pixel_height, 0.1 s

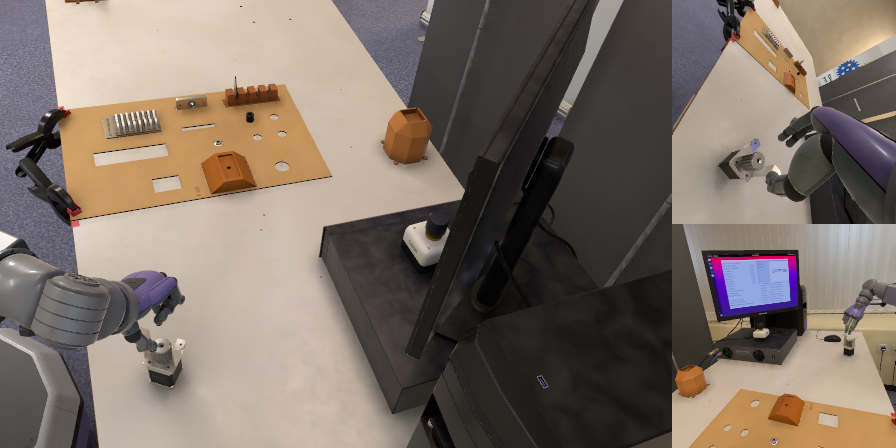R -173 775 498, 28 96 1, 7 -3 100, 47, tips 15 17 121, 24 79 123, 6 79 123, -9 31 78, -18 32 70. Camera 921, 8 73 68, 99 -11 0

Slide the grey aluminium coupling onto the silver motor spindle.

R155318162500500500506t500496501i500504500m500503500r500500499l500500500
